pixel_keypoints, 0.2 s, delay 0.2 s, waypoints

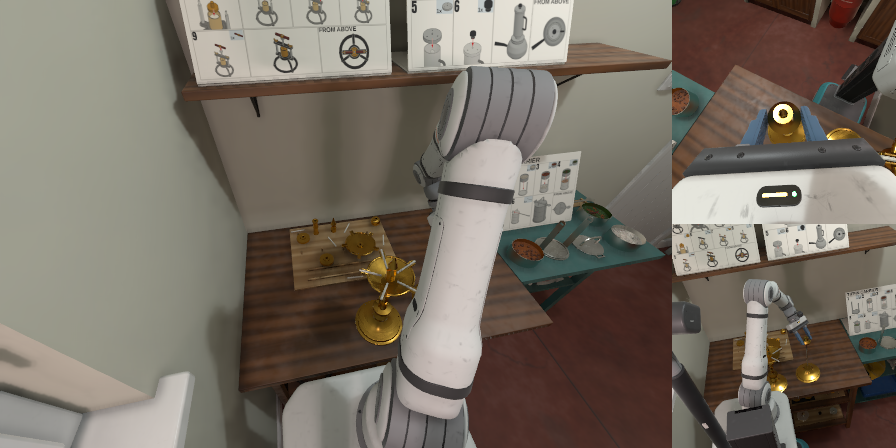R 336 61 704, 44 88 20, -73 48 -49, 47. Base. Camera 823, 0 -71 -71

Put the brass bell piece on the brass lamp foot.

R601498559621545553612560564 B500500500
